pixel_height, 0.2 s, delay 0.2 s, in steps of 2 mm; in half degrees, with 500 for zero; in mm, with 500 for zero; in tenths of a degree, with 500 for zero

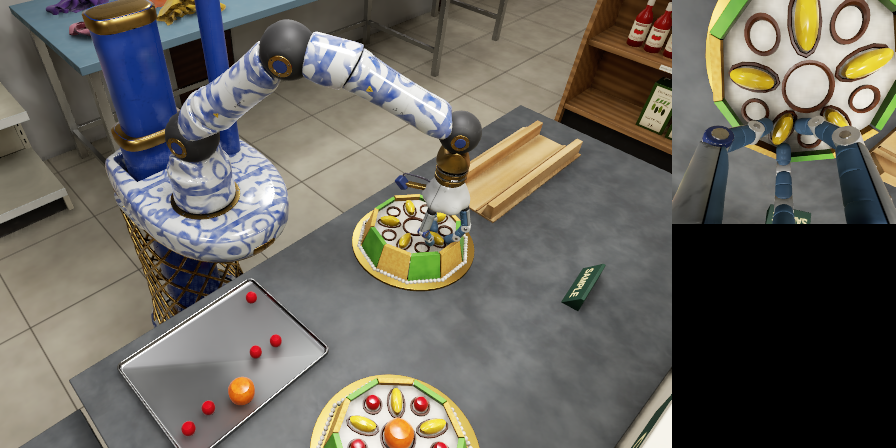R 219 755 765, -1 100 0, 76 1 66, 28, tips 0 -23 146, 20 11 146, -19 10 146. Base. Camera 1675, 1 69 73, 100 -1 0

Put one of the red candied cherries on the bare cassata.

R437230465500500500501t500499500i501501500m500500500 B500500500
